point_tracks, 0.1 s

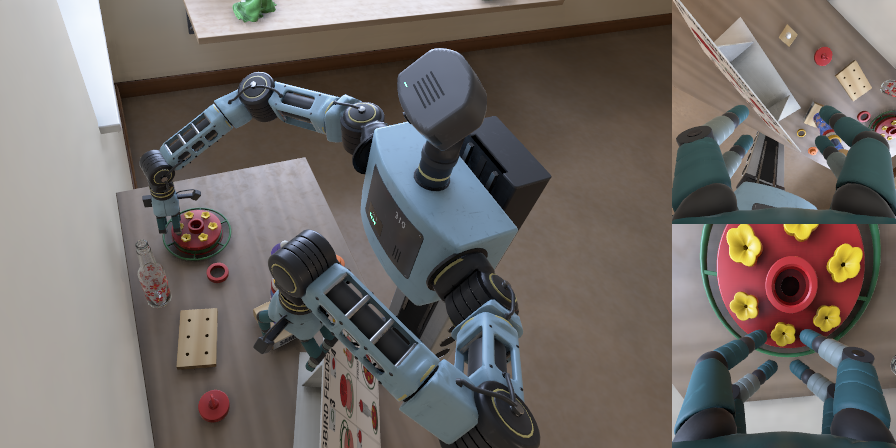R -454 4 1382, -10 63 77, 23 77 -60, 33, tips 18 -25 131, 19 24 131, -19 14 129, -19 -15 129. L -65 189 815, -10 63 77, -81 -50 30, 72, tips 19 44 131, 19 -44 131, -19 -44 131, -19 44 131. Base. Camera 1162, 10 -63 -77
0: (163.1, 195.1, 1.290)
1: (169.9, 217.2, 1.398)
2: (170.7, 231.8, 1.366)
3: (0.018, -0.025, 0.131)
4: (0.019, 0.024, 0.131)
5: (-0.019, 0.014, 0.129)
6: (-0.019, -0.015, 0.129)
10: (298.2, 301.7, 0.723)
11: (273.2, 323.2, 0.829)
12: (317.6, 355.5, 0.801)
13: (0.019, 0.044, 0.131)
14: (0.019, -0.044, 0.131)
15: (-0.019, -0.044, 0.131)
16: (-0.019, 0.044, 0.131)
base: (0.000, 0.000, 0.000)

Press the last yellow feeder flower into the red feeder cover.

0: (161.9, 187.9, 1.270)
1: (168.8, 210.4, 1.379)
2: (169.5, 226.1, 1.346)
3: (0.018, -0.026, 0.131)
4: (0.019, 0.026, 0.131)
5: (-0.019, 0.024, 0.131)
6: (-0.019, -0.024, 0.131)
10: (298.8, 301.6, 0.723)
11: (273.6, 323.0, 0.829)
12: (318.0, 355.4, 0.801)
13: (0.018, 0.044, 0.131)
